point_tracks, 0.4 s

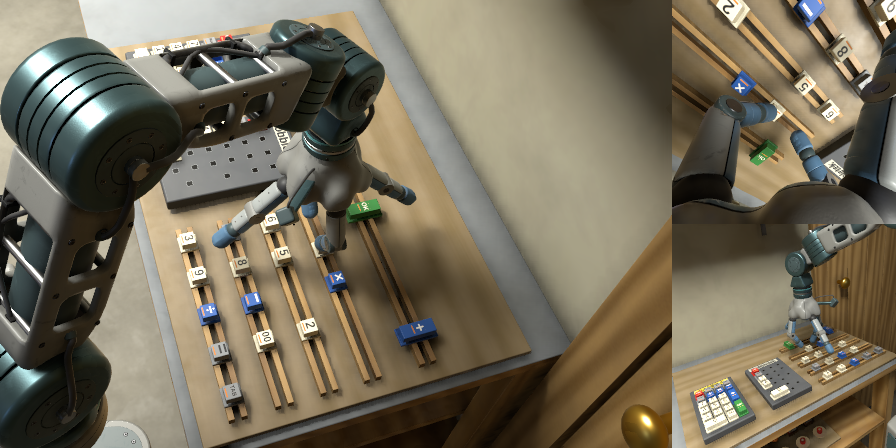R -24 0 978, -10 57 82, -33 -79 51, 30, tips 0 -25 157, 124 0 139, 0 25 157, -124 0 139. Camera 865, 10 -57 -82
0: (324.4, 163.1, 0.880)
1: (322.2, 238.7, 0.965)
2: (309.6, 207.4, 0.991)
3: (0.000, -0.025, 0.157)
4: (0.124, 0.000, 0.139)
5: (0.000, 0.025, 0.157)
6: (-0.124, 0.000, 0.139)

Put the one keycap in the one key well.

0: (333.1, 174.2, 0.882)
1: (330.6, 248.8, 0.967)
2: (317.8, 217.2, 0.992)
5: (0.000, 0.025, 0.158)
6: (-0.123, 0.000, 0.138)
